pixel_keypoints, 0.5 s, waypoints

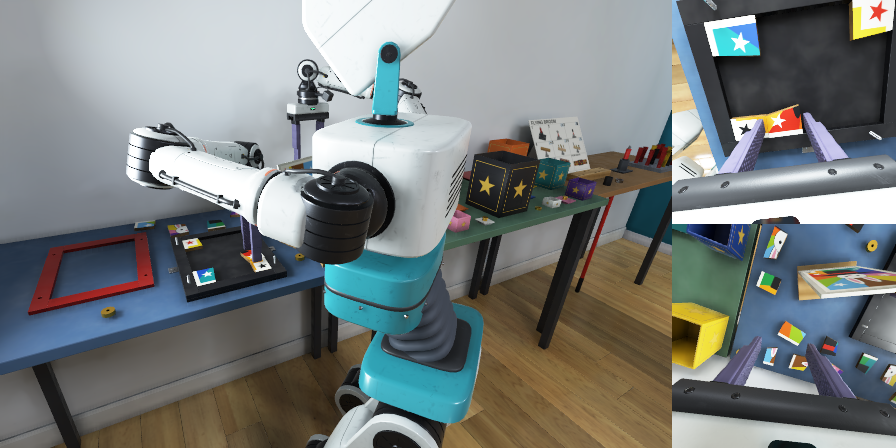R -90 -222 1185, -3 91 41, -78 24 -58, 74. L -223 71 965, -3 91 42, -49 -38 79, 65. Base. Camera 1323, 3 -91 -42

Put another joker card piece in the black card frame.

R472341500 L413466488411521486420539492 B500500500
